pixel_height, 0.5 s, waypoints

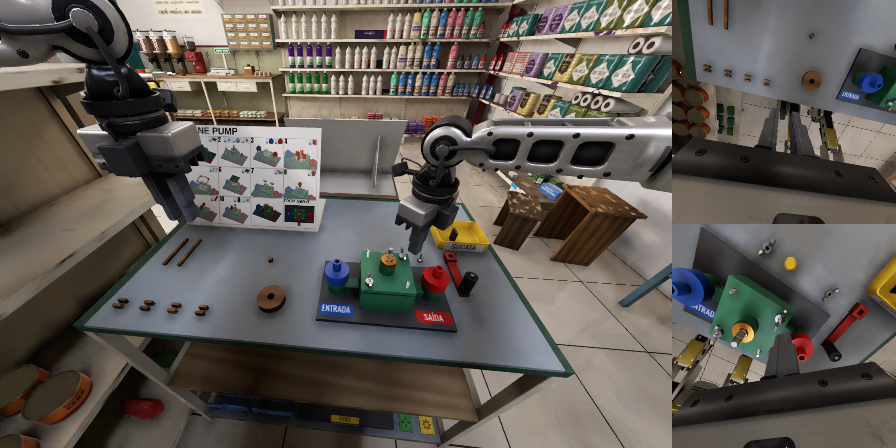R 159 313 325, 0 100 0, 77 0 64, 0. L -230 190 275, 0 100 1, 100 0 -8, 16. Base. Head -3 38. Camera 453, 0 62 79, 100 0 0

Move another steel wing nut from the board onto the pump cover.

R378228129500568500527 L180210262 B500500500 E500499
